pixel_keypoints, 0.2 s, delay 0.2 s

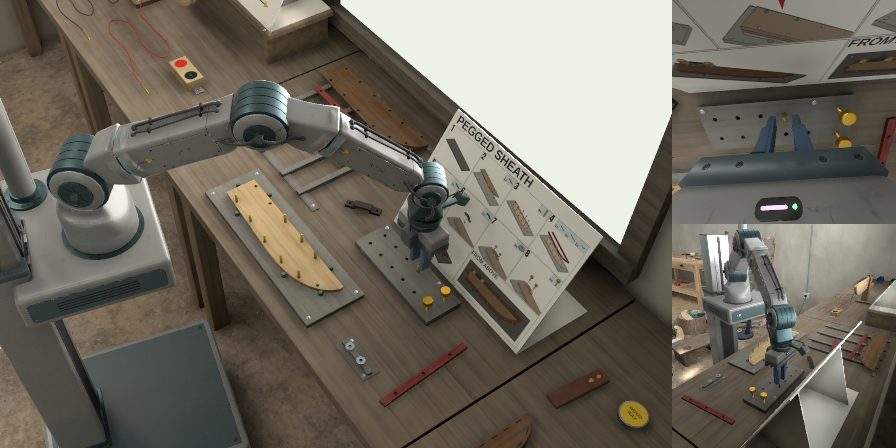R 175 74 1713, 0 66 75, 55 63 -55, 22. Base. Camera 2190, -1 -66 -75

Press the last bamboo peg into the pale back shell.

R586502506576549505588567505 B500500500
